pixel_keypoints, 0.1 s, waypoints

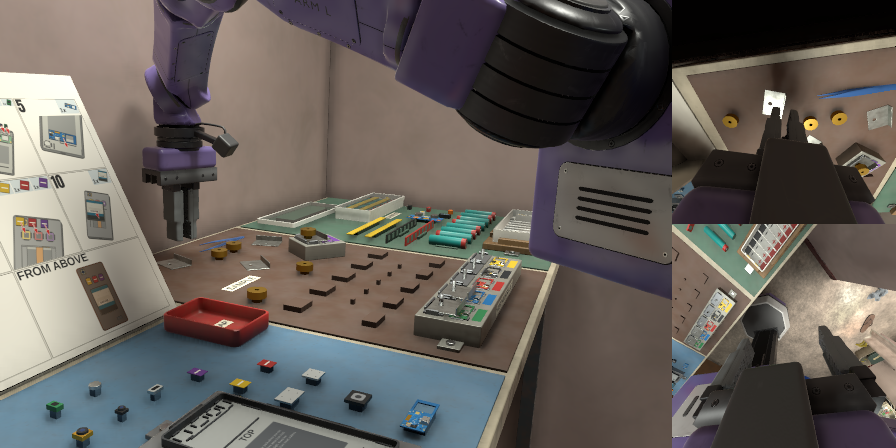R 439 -235 896, -4 98 21, 86 -8 50, 94. L -227 10 884, -3 98 21, 67 -13 73, 12. Base. Camera 252, 3 -98 -21

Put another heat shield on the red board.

R802142500 L344404504355522504336527505 B500500500
